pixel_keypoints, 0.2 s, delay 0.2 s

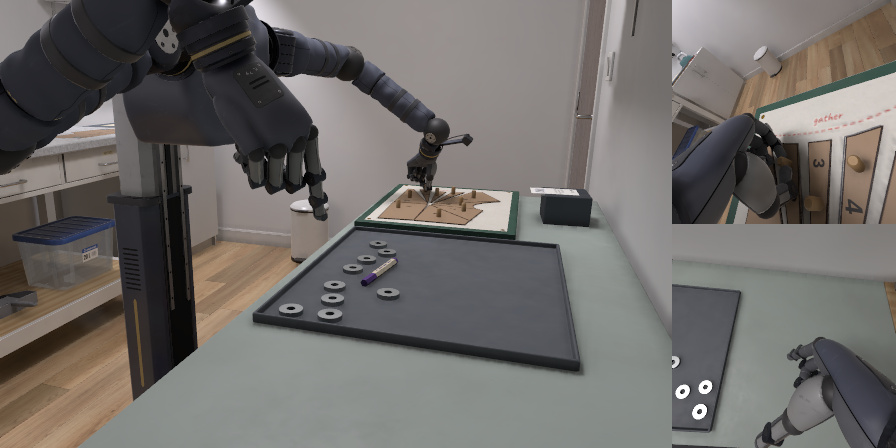R -59 -45 589, -8 67 74, 74 53 -41, 72, tips 15 -12 123, 15 106 124, 6 44 75, -10 40 66, -21 39 60. L 270 -101 1703, -3 96 29, 17 29 -94, 2, tips 18 -33 107, 18 -57 108, 7 -43 71, -10 -41 63, -22 -39 57. Base. Camera 363, 0 -97 -26

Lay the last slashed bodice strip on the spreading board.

R444290500t500500500i500500500m500500500r500500500l500500500 L590391500588451497586447502t500505500i500495499m500500500r500500500l500500500 B500500500
